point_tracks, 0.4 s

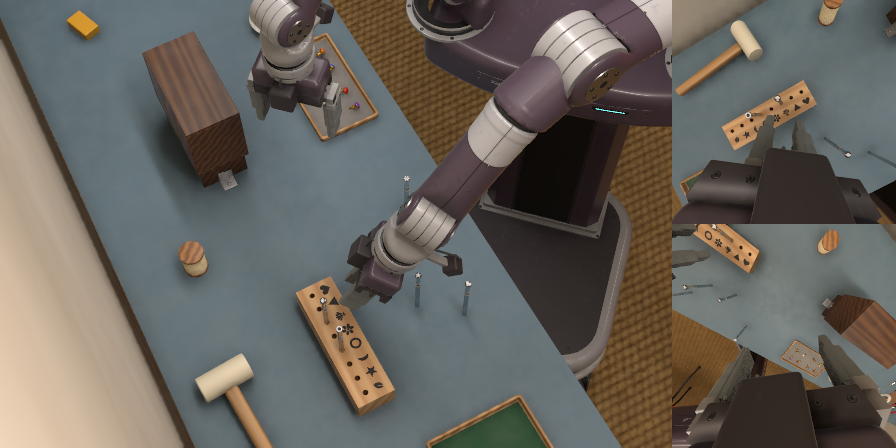R -53 -152 1532, 6 47 88, -95 -25 19, 94. L 26 94 1550, -40 45 80, 22 -80 55, 28. Camera 1546, -5 -47 -88
0: (289.3, 64.4, 1.426)
1: (335.5, 124.8, 1.521)
2: (259.4, 106.1, 1.543)
10: (390.5, 253.2, 1.454)
11: (356.7, 274.7, 1.563)
12: (349.7, 302.9, 1.536)

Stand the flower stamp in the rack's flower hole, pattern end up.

0: (289.6, 63.4, 1.426)
1: (335.6, 124.0, 1.521)
2: (259.5, 105.3, 1.543)
10: (404.9, 205.0, 1.462)
11: (374.6, 243.9, 1.565)
12: (366.6, 267.5, 1.532)
